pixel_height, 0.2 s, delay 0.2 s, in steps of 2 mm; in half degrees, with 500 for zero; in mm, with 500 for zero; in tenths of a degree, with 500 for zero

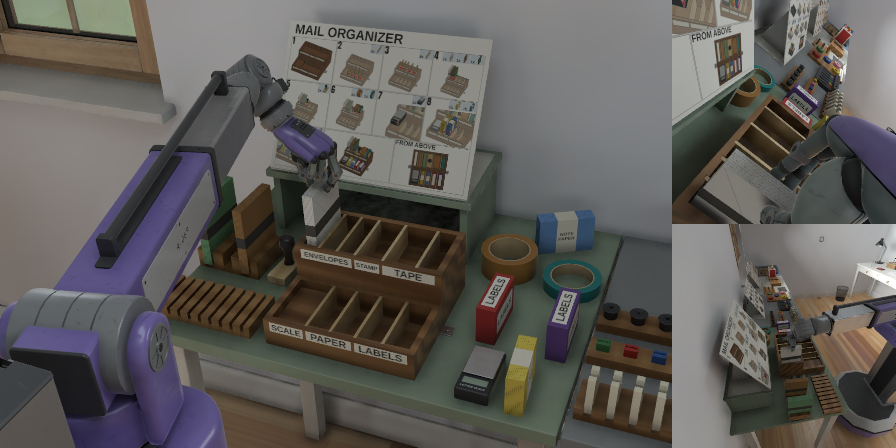R -85 817 1415, 1 100 2, 92 0 -40, 21, tips 15 29 122, 23 66 123, 7 65 123, -7 29 65, -17 31 57. Base. Camera 1822, -4 54 84, 100 7 0

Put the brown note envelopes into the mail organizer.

R307163518500500500505t500497500i500502500m500503500r499500503l499501505 B500500500
